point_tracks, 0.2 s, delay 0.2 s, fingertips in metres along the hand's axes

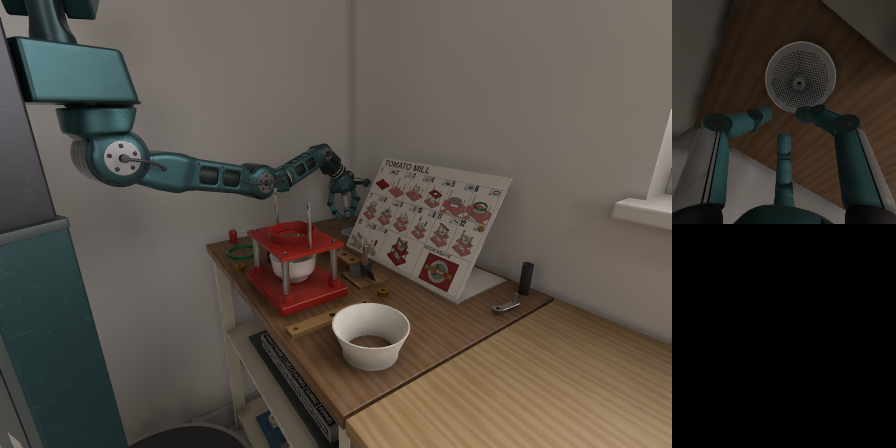R 35 -32 1233, 13 91 39, -80 33 -51, 34, tips 0 -25 152, 22 13 153, -22 12 153. Base. Camera 420, -1 -95 -32
0: (340.7, 181.5, 1.186)
1: (350.6, 211.6, 1.247)
2: (338.8, 216.4, 1.219)
3 thumb: (0.000, -0.025, 0.152)
4 index: (0.022, 0.013, 0.153)
5 middle: (-0.022, 0.012, 0.153)
base: (0.000, 0.000, 0.000)

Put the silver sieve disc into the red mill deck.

0: (349.7, 182.9, 1.160)
1: (359.7, 213.7, 1.219)
2: (347.3, 218.5, 1.194)
4 index: (0.022, 0.012, 0.153)
